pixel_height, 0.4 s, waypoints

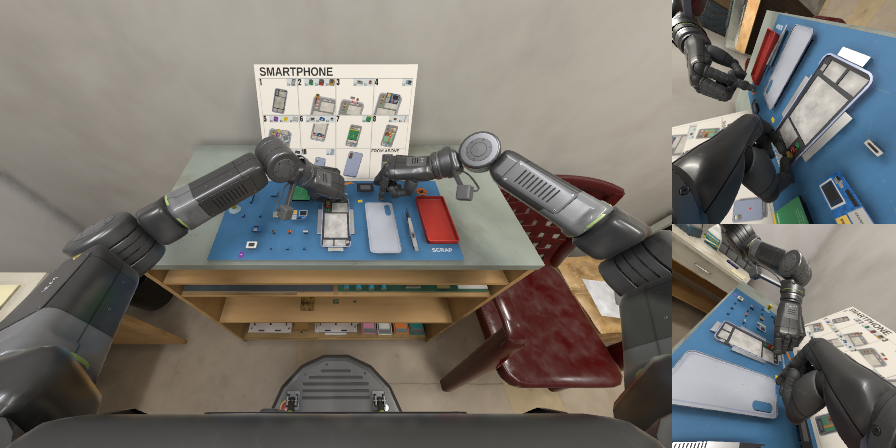R 118 428 416, -33 94 9, -91 -34 24, 0, tips 21 45 80, 17 48 125, 6 44 75, -10 40 66, -23 39 60. L -20 479 449, -4 91 42, -100 -5 1, 0, tips 18 -35 106, 19 -55 108, 7 -44 69, -10 -41 61, -22 -40 55. Base. Head 0 50. Camera 494, 0 79 61, 100 0 0

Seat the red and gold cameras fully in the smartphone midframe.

R382195066t500500500i500500501m500499501r500500500l500500500 L328199015500500500502t500502500i500495500m500500502r500500502l500500501 B500500500 E499499
